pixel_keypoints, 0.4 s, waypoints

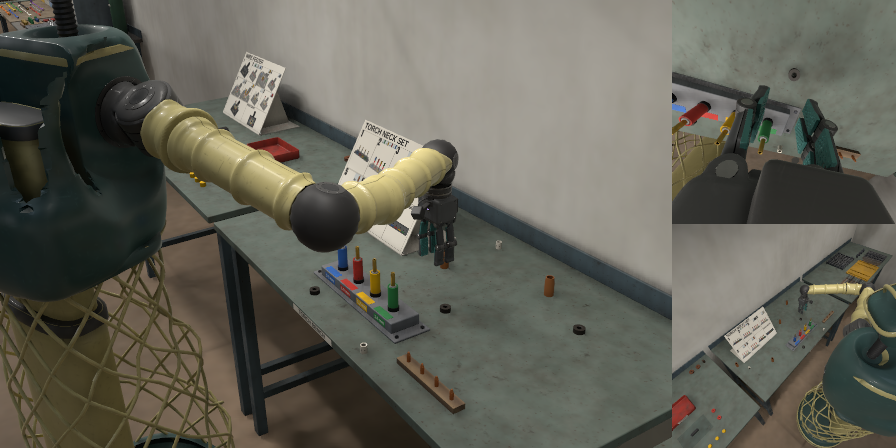R 235 65 1696, 4 90 43, 49 35 -80, 48. Base. Camera 957, -5 -90 -43

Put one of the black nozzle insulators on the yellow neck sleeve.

R609533524600590523617608524 B500500500
